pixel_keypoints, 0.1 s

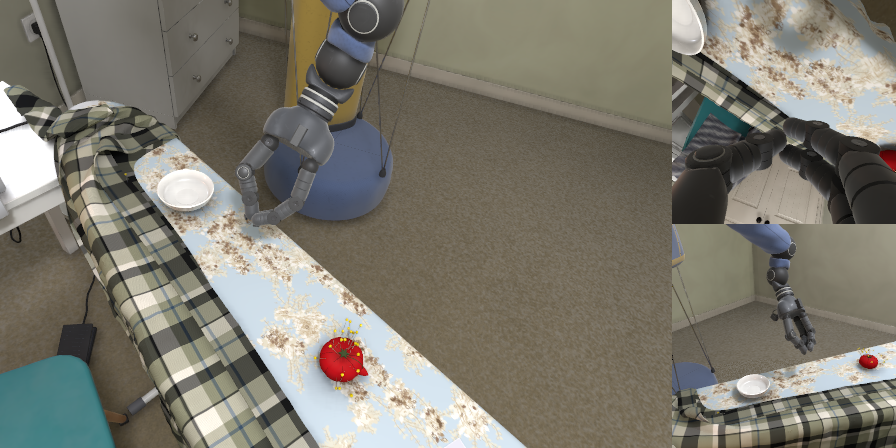R -124 -20 682, -50 85 15, 87 49 11, 0, tips 0 -9 176, 15 8 178, -15 6 177. Camera 625, 16 -65 -74

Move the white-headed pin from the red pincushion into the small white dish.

R429360521394455525405464523t500502499i500497499m500499499
